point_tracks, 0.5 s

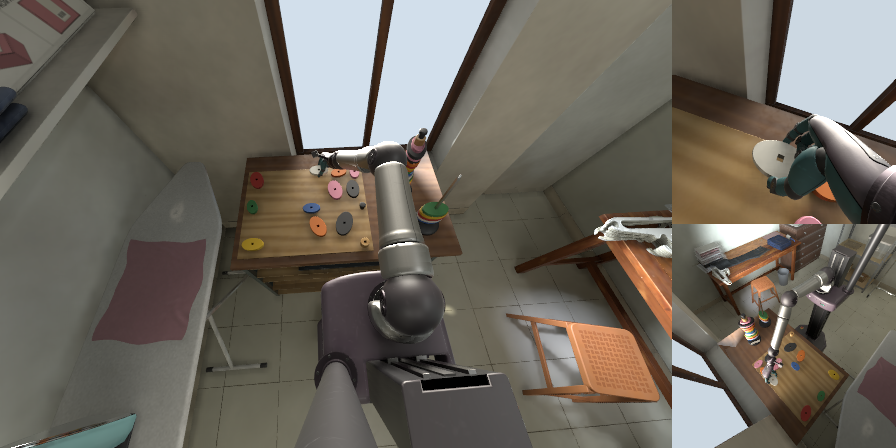R -83 -271 1115, -42 43 80, -4 -89 46, 35, tips 15 12 124, 14 79 125, 6 44 65, -9 41 58, -21 41 53. Base. Camera 1712, 0 -46 -89
0: (328.0, 151.9, 1.019)
1: (318.4, 172.8, 1.102)
2: (318.3, 164.2, 1.127)
3: (0.015, 0.012, 0.124)
4: (0.014, 0.079, 0.125)
5: (0.006, 0.044, 0.065)
6: (-0.009, 0.041, 0.058)
7: (-0.021, 0.041, 0.053)
base: (0.000, 0.000, 0.000)

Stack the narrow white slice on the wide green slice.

0: (347.5, 142.3, 0.911)
1: (335.3, 165.1, 0.998)
2: (334.8, 158.3, 1.016)
3: (0.016, 0.031, 0.122)
4: (0.016, 0.062, 0.122)
5: (0.006, 0.045, 0.063)
6: (-0.010, 0.042, 0.057)
7: (-0.021, 0.042, 0.051)
